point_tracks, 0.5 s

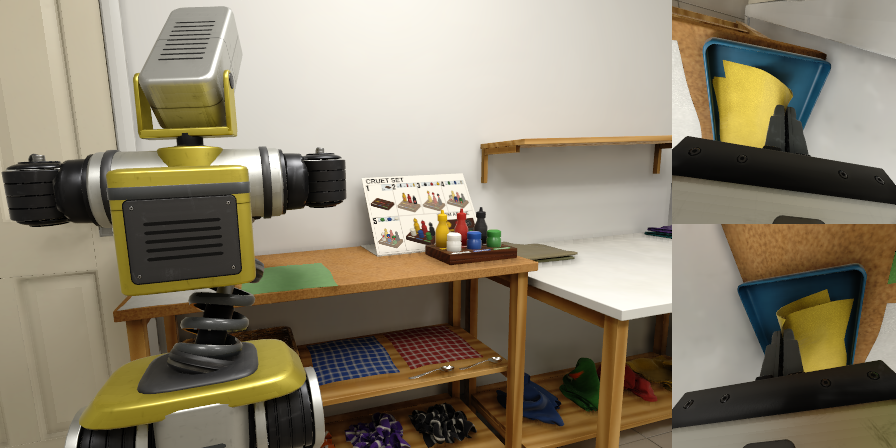R -349 59 1231, -17 85 50, 25 53 -81, 2. L -536 74 1185, 3 83 55, -25 -53 81, 2. Base. Camera 301, -4 -99 -15
0: (231.5, 209.4, 1.171)
1: (230.5, 238.8, 1.240)
2: (230.6, 242.5, 1.222)
10: (157.1, 214.4, 1.119)
11: (168.7, 244.0, 1.194)
12: (167.9, 248.0, 1.177)
base: (0.000, 0.000, 0.000)

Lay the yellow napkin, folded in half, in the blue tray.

0: (231.7, 210.7, 1.176)
1: (230.7, 239.8, 1.245)
2: (230.8, 243.2, 1.229)
10: (157.5, 215.9, 1.124)
11: (169.0, 245.2, 1.199)
12: (168.3, 248.9, 1.183)
